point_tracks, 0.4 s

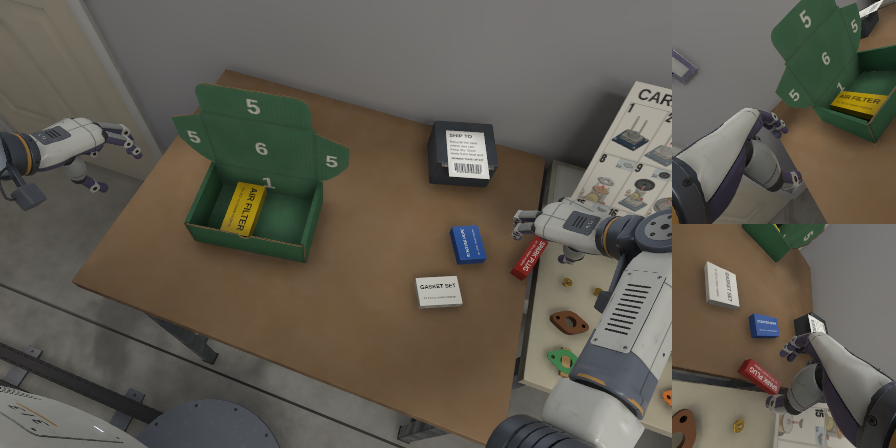R 358 36 723, 15 29 95, -77 -56 29, 66, tips 15 6 124, 24 87 125, 6 87 125, -10 40 66, -21 39 59. L -375 -95 712, 14 30 94, -58 80 -17, 63, tips 15 -8 124, 24 -86 126, 6 -86 126, -10 -41 66, -21 -39 59. Camera 1513, 1 -49 -87
0: (566.9, 224.0, 0.609)
1: (564.2, 258.2, 0.710)
2: (518.7, 229.8, 0.735)
3: (0.015, 0.006, 0.124)
4: (0.024, 0.087, 0.125)
5: (0.006, 0.087, 0.125)
6: (-0.010, 0.040, 0.066)
7: (-0.021, 0.039, 0.059)
10: (62.7, 131.7, 0.599)
11: (99.3, 186.4, 0.705)
12: (131.7, 148.8, 0.720)
13: (0.015, -0.008, 0.124)
14: (0.024, -0.086, 0.126)
15: (0.006, -0.086, 0.126)
16: (-0.010, -0.041, 0.066)
17: (-0.021, -0.039, 0.059)

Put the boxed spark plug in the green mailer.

0: (567.1, 225.5, 0.613)
1: (564.5, 259.1, 0.714)
2: (519.9, 231.3, 0.739)
3: (0.015, 0.008, 0.124)
4: (0.024, 0.085, 0.125)
5: (0.006, 0.085, 0.125)
7: (-0.022, 0.039, 0.059)
10: (62.5, 131.7, 0.599)
11: (99.2, 186.3, 0.705)
12: (131.5, 148.8, 0.719)
